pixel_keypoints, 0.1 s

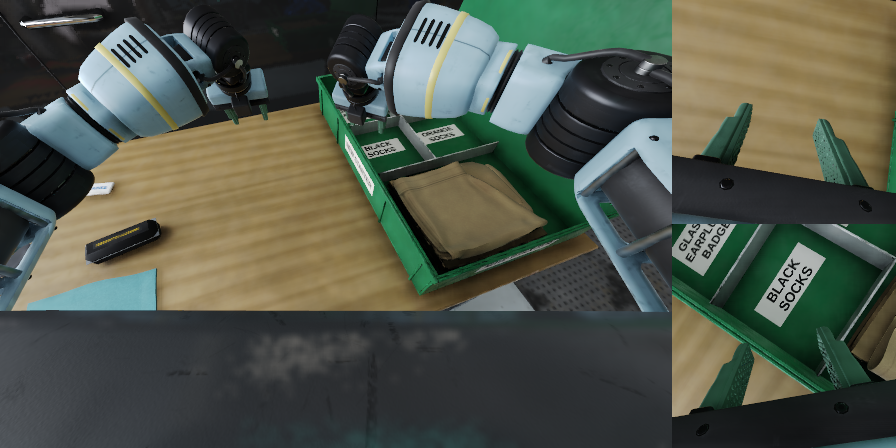R 74 -239 570, 21 10 97, 90 36 -23, 61. L -209 -261 582, -11 11 99, 97 -21 13, 59. Base. Head 0 58. Camera 519, 0 -53 -85

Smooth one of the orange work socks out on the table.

R525301500 L399287500 B497532509
